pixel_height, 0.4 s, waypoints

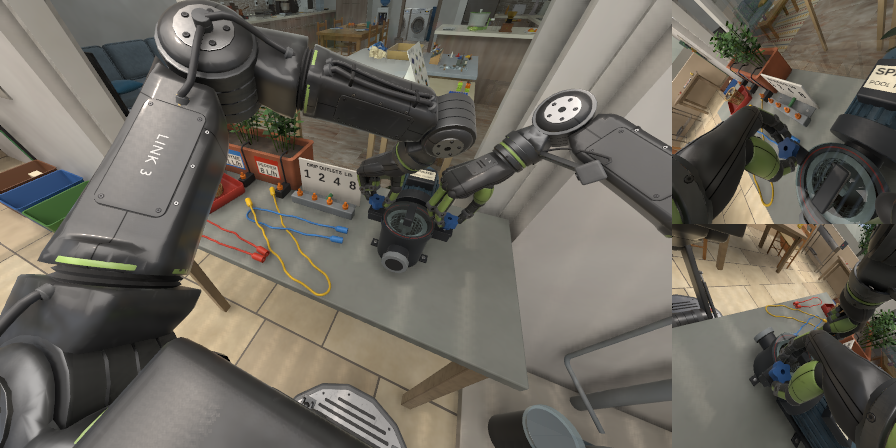R 237 330 331, -1 100 1, -100 -1 -5, 27, tips 14 25 124, 24 67 125, 7 68 125, -10 43 56, -22 42 51. L 96 326 395, -1 100 -2, 64 -1 -77, 28, tips 15 -25 124, 24 -68 125, 6 -68 125, -10 -43 56, -22 -42 51. Base. Head 24 46. Camera 481, 0 72 69, 100 0 0

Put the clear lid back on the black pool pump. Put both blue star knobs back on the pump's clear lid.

R448218152501591500485t503527491i498487496m499486494r500500500l500500500 L377197155501590499485t503473491i498515496m500513495r500500500l500500500 B500500500
